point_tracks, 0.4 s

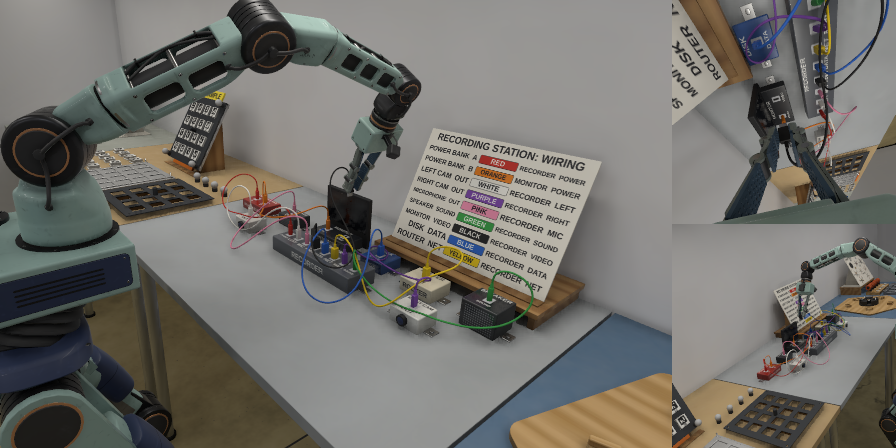R 44 -103 1178, -33 68 66, -78 21 -60, 19. Base. Camera 533, 3 -93 -37
0: (370.9, 143.9, 1.099)
1: (358.6, 180.6, 1.189)
2: (346.9, 183.0, 1.166)
base: (0.000, 0.000, 0.000)

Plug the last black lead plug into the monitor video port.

0: (370.3, 180.3, 1.144)
1: (352.6, 209.5, 1.235)
2: (346.9, 211.1, 1.223)
